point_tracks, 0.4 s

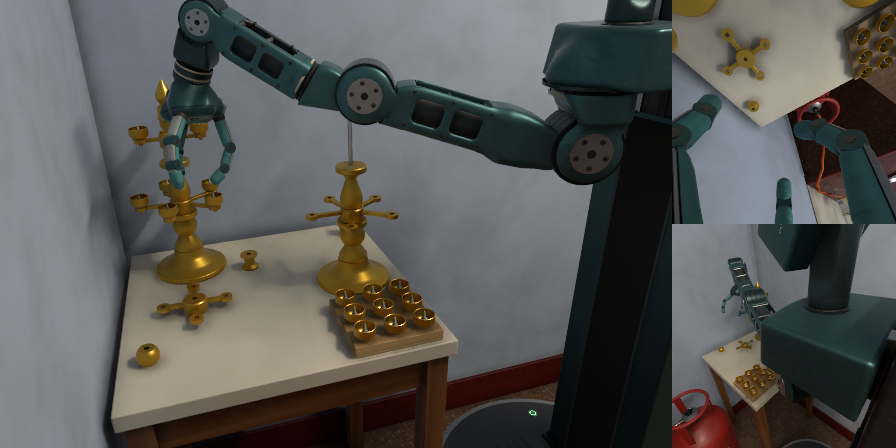R -219 -77 850, 11 99 5, 69 -4 -72, 96, tips 0 -78 152, 18 11 153, -60 35 152. Base. Camera 1252, -3 -91 -41
0: (190.9, 101.8, 0.844)
1: (183.1, 179.4, 0.892)
2: (219.2, 171.9, 0.808)
3: (0.000, -0.078, 0.152)
4: (0.018, 0.011, 0.153)
5: (-0.060, 0.035, 0.152)
base: (0.000, 0.000, 0.000)

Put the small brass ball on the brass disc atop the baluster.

0: (163.3, 170.3, 0.790)
1: (153.2, 231.5, 0.874)
2: (186.7, 255.4, 0.795)
